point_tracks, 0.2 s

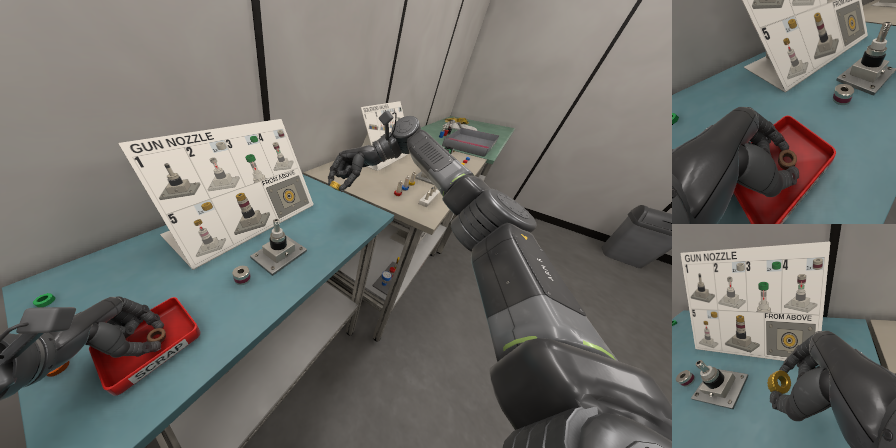R 2 -112 624, -51 86 3, -73 -45 51, 15, tips 14 26 124, 15 66 125, 7 45 62, -10 43 56, -22 42 51. L -318 192 391, 38 60 71, 42 56 -71, 14, tips 15 -26 124, 15 -65 125, 7 -45 62, -11 -43 56, -22 -42 51. Base. Camera 436, 8 -80 -59
0: (358.0, 145.4, 0.620)
1: (340.4, 185.1, 0.615)
2: (331.3, 180.6, 0.633)
3: (0.014, 0.026, 0.124)
4: (0.015, 0.066, 0.125)
5: (0.007, 0.045, 0.062)
6: (-0.010, 0.043, 0.056)
7: (-0.022, 0.042, 0.051)
10: (69.4, 311.2, 0.307)
11: (151.6, 342.3, 0.379)
12: (154.6, 324.4, 0.404)
13: (0.015, -0.026, 0.124)
14: (0.015, -0.065, 0.125)
15: (0.007, -0.045, 0.062)
16: (-0.011, -0.043, 0.056)
17: (-0.022, -0.042, 0.051)
base: (0.000, 0.000, 0.000)

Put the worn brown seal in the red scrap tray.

0: (358.0, 145.3, 0.620)
1: (338.5, 184.1, 0.619)
2: (333.2, 181.4, 0.629)
3: (0.016, 0.041, 0.120)
4: (0.017, 0.052, 0.121)
5: (0.007, 0.045, 0.063)
6: (-0.010, 0.043, 0.055)
7: (-0.021, 0.041, 0.051)
10: (51.3, 302.6, 0.286)
11: (144.3, 334.9, 0.361)
12: (146.3, 314.3, 0.387)
13: (0.015, -0.021, 0.124)
14: (0.015, -0.072, 0.125)
15: (0.007, -0.044, 0.064)
16: (-0.011, -0.042, 0.057)
17: (-0.021, -0.041, 0.051)
